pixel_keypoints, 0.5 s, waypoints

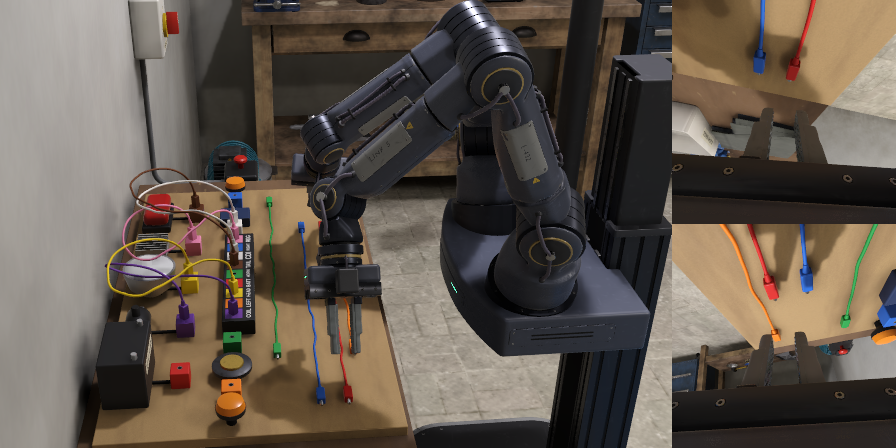R -34 -62 1789, -6 40 91, -100 -8 -3, 21. L 14 184 1341, 5 99 -15, 98 -2 21, 21. Camera 913, 0 -88 -48

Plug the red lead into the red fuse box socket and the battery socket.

R489460505495480509475480508 L506603529524714509498716513
